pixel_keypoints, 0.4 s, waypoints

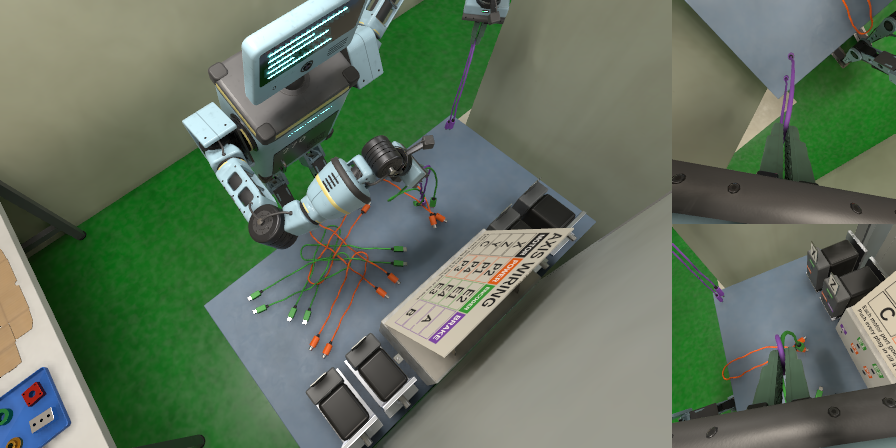R 226 -142 977, 60 2 80, 50 76 -41, 6. L 414 -548 1094, 8 39 92, -97 -20 17, 5. Base. Camera 1198, -7 -43 -90

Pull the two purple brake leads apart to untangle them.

R562405490582412488586419492 L650166500634222499640224500
